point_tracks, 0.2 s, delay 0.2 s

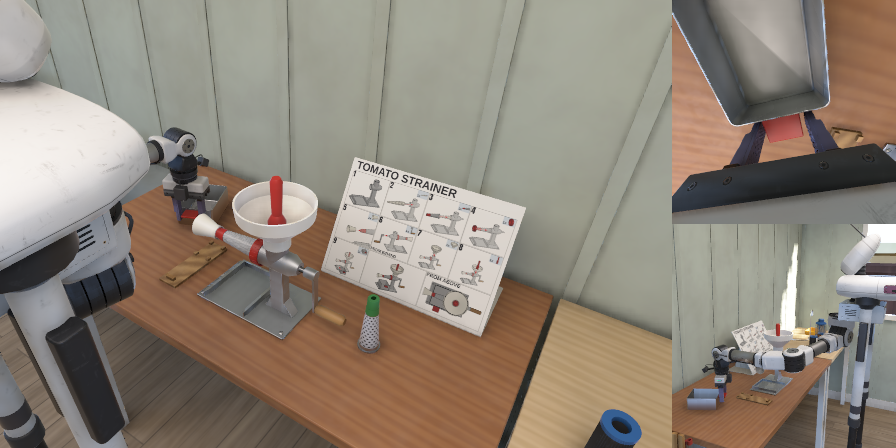R -404 -20 1356, -3 84 55, 99 11 -10, 54. Base. Camera 814, 4 -82 -57
0: (184.2, 177.5, 1.290)
1: (177.3, 214.3, 1.360)
2: (202.8, 217.2, 1.352)
base: (0.000, 0.000, 0.000)

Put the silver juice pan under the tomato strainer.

0: (178.2, 187.0, 1.261)
1: (177.2, 214.0, 1.361)
2: (202.7, 216.8, 1.353)
